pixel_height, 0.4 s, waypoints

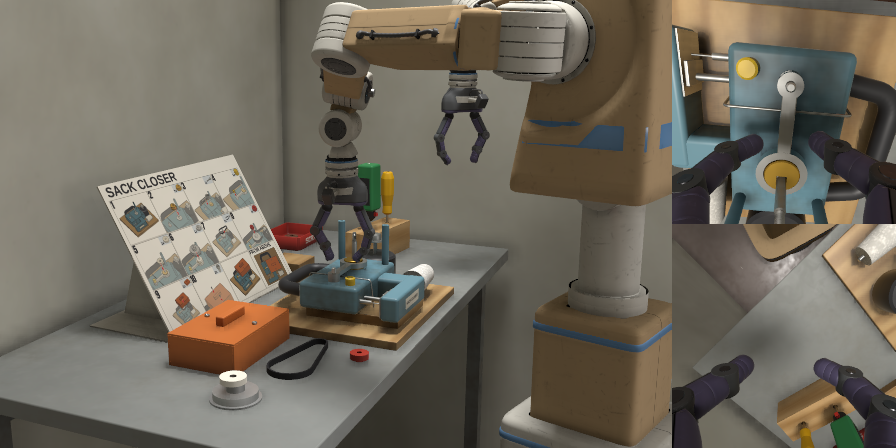R 265 265 1759, 0 100 0, -93 0 -35, 47, tips 0 -32 146, 0 32 147. L 13 403 1484, 2 100 1, -96 2 29, 35, tips 0 28 146, 0 -24 146. Base. Camera 512, 0 23 97, 100 0 0

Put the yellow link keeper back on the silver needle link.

R460156247500500500501t500500500i500500500 L347250125498470502496t500496500i500501500 B500500500
